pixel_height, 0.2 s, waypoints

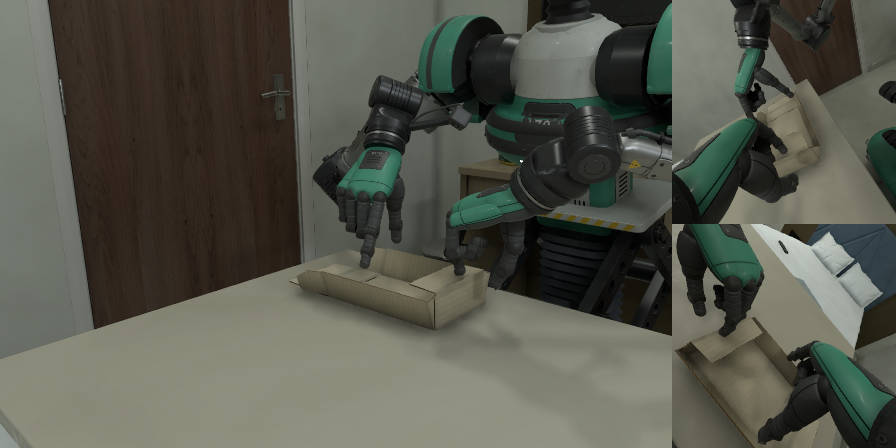R 54 252 830, 1 100 1, -43 1 -90, 72, tips 15 -12 123, 15 106 124, 6 43 74, -10 41 66, -21 39 60. L 168 260 738, -6 98 20, 78 17 -61, 20, tips 15 -22 124, 15 -71 126, 7 -43 74, -10 -40 66, -22 -39 59. Base. Camera 319, -1 25 97, 100 3 0

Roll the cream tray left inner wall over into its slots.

R382254059506533496500t500500501i500500500m500500499l500500500 L477273056500499499499t500500500i500500500m500500500r500500500l500500500 B500500500
